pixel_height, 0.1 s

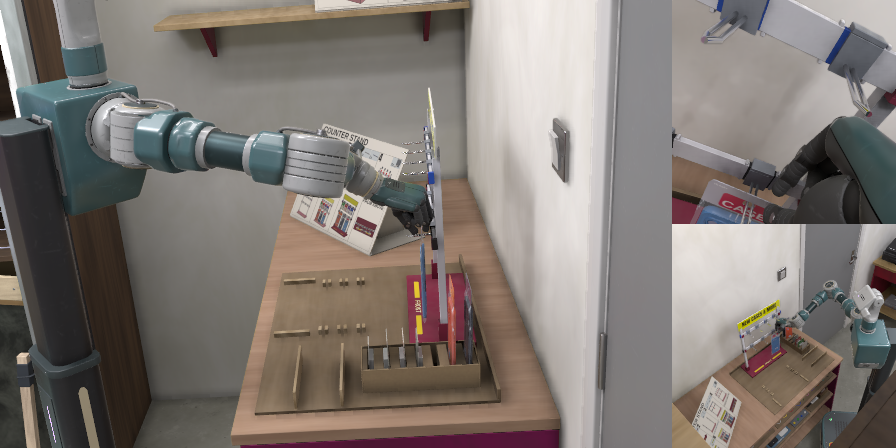R 122 641 1597, 27 94 20, 95 -23 -20, 0, tips 15 36 125, 16 58 126, 6 43 70, -10 40 64, -22 40 57. Base. Camera 903, -3 36 93, 100 8 0

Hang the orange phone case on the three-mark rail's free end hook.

R411222274500500500505t500497500i499503500m500500502r500500502l500500500 B500500500
